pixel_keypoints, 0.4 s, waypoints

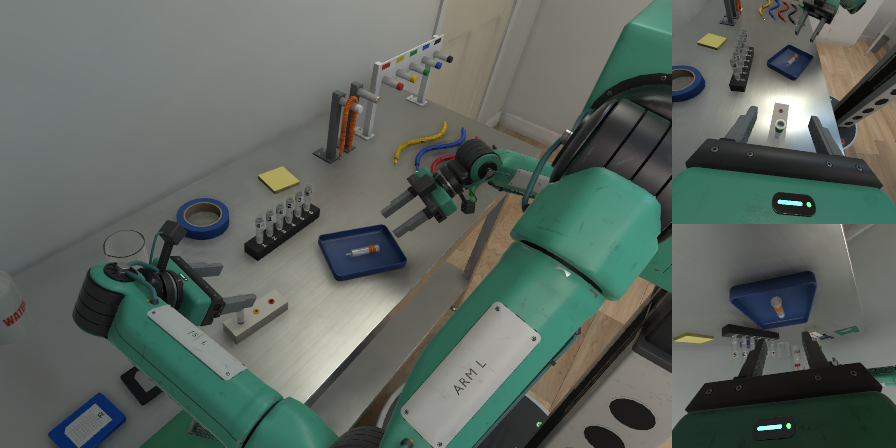R 120 -5 1000, -79 58 18, 33 66 -67, 52. L -169 98 770, 53 2 85, 72 52 -46, 76. Camera 742, 10 -74 -67

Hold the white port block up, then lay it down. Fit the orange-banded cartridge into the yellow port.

R601451506547484506561518506 L338607531416626524382573525
